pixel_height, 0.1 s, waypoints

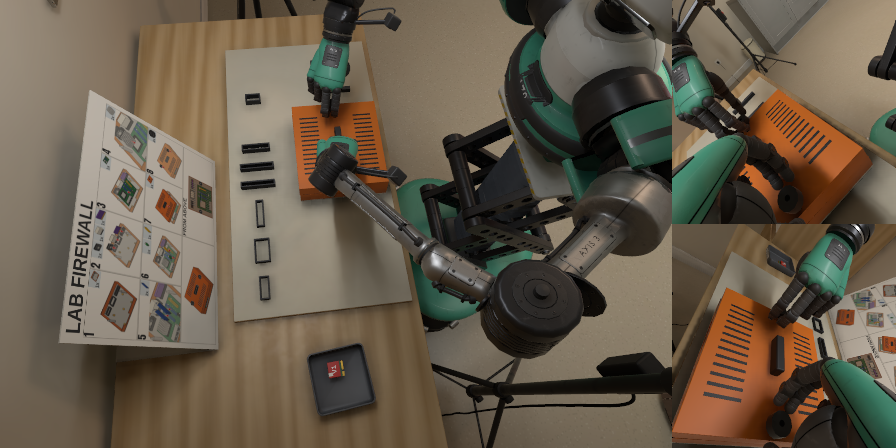R 23 757 607, -1 100 1, -27 1 -96, 36, tips 15 21 124, 24 72 126, 7 72 125, -10 40 66, -21 40 59. L 44 756 423, 1 100 -1, -12 0 -99, 36, tips 15 -22 125, 24 -72 125, 6 -72 125, -10 -40 66, -22 -39 60. Base. Camera 850, 3 92 38, 100 -4 0

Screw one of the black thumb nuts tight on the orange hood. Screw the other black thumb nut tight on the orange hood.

R333101094500461500499t500500500m500500500r500500499l500499501 L344174094500462501501t499500500i500498500r500500499l500500500 B500500500
